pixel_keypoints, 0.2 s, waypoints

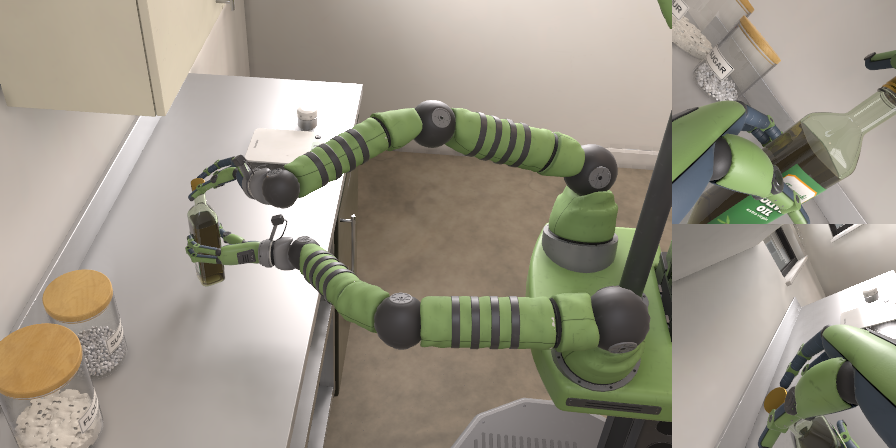R -305 -83 1831, -88 30 37, 10 -64 76, 33, tips 16 7 146, 15 75 144, 6 35 78. L -302 23 1942, -68 -36 64, 73 -44 52, 65, tips 15 -5 147, 23 -84 145, 6 -85 146. Camera 1400, 0 -76 -64

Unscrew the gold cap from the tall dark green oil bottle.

R407418501359453503364435499t499505500i500496500m500498503 L402542501384504498360523503t502462500i497535491m500517496
